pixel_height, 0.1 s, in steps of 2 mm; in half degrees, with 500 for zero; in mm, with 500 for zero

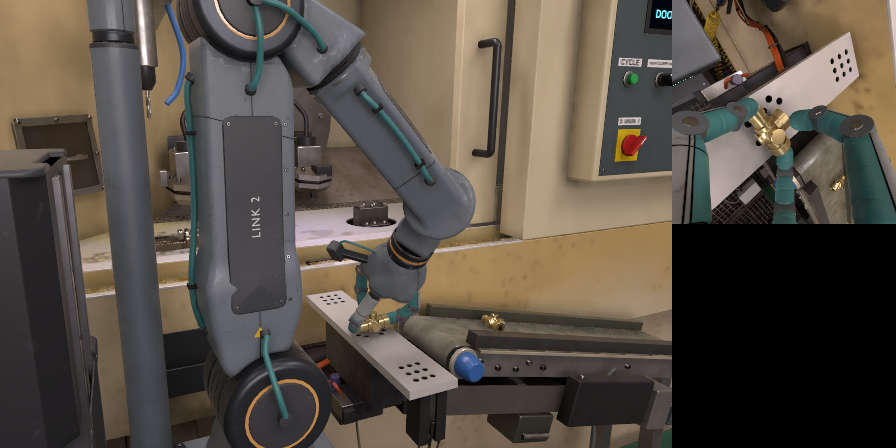R 49 306 743, -31 78 54, 56 -31 77, 43, tips 0 -36 147, 13 7 141, -32 20 147. Camera 1238, 0 22 98, 100 0 0

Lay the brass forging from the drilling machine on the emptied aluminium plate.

R367310466500500500485t500505499i500500500m505495499
